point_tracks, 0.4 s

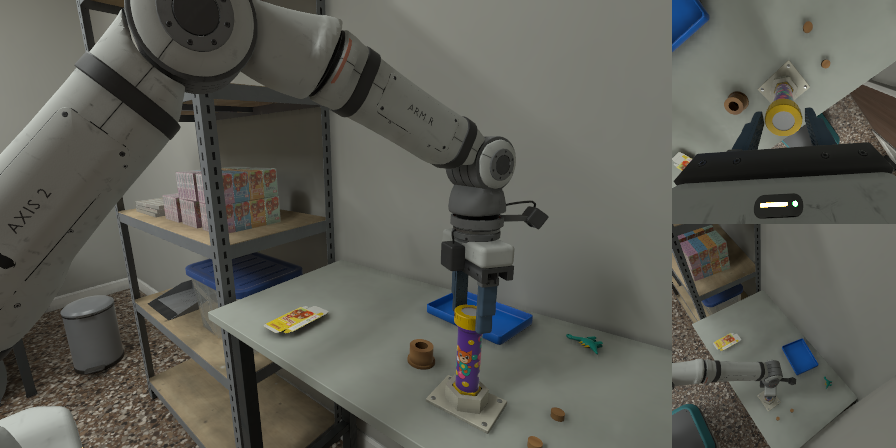R 203 135 528, 4 97 23, 18 22 -96, 55. Camera 419, -4 -97 -23
0: (474.5, 235.7, 0.501)
1: (457.2, 301.8, 0.564)
2: (484.8, 325.1, 0.493)

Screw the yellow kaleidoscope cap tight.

0: (474.6, 235.8, 0.501)
1: (459.7, 303.9, 0.557)
2: (481.7, 322.5, 0.500)
